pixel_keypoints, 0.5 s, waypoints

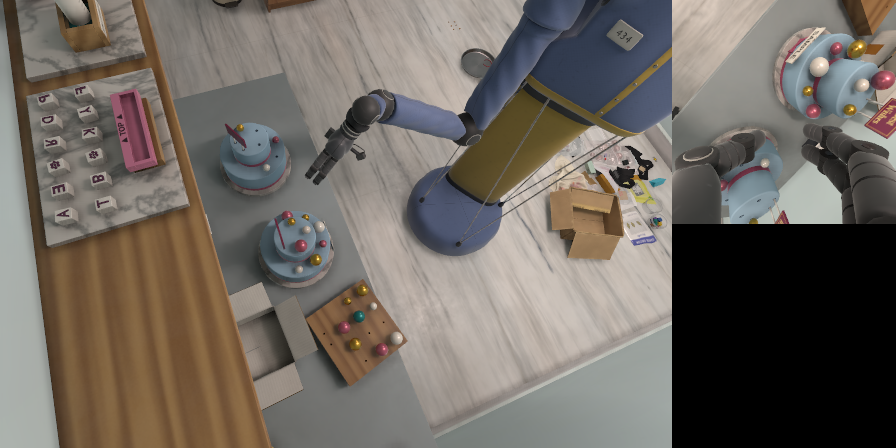R -59 -169 1142, -53 53 66, -32 60 -73, 47, tips 0 -35 177, 15 34 178, -15 34 178. Base. Camera 1262, 7 -33 -94

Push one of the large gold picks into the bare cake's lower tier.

R536423506516459496503460484t500499500i500500500m500500500 B500500500
